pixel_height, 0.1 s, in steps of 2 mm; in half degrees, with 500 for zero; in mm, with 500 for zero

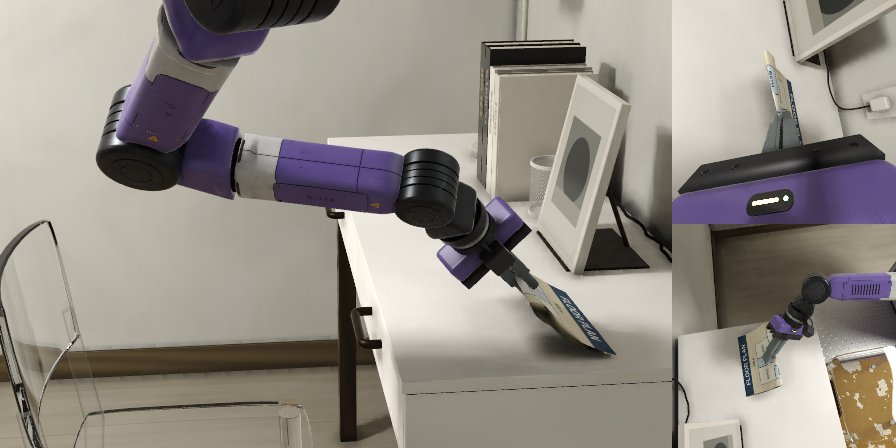R 250 561 1370, 56 67 49, 72 -68 11, 2. Camera 1373, 0 33 94, 100 1 0

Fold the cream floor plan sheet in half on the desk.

R513297395500500498499
